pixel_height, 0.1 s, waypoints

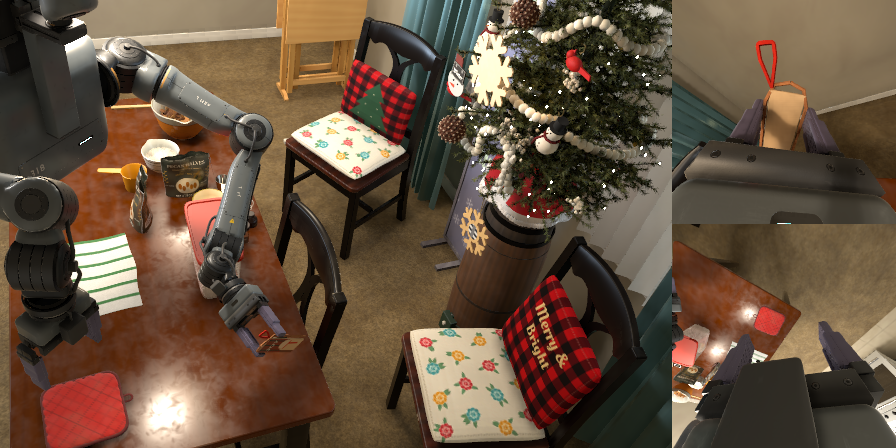R -322 872 582, 0 100 0, -50 0 -87, 94. L -21 1130 821, 62 17 -76, -62 71 -34, 55. Base. Camera 1467, 7 68 73, 99 -11 0

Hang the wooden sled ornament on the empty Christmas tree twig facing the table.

R067355594 L290322361483479503492 B500500500
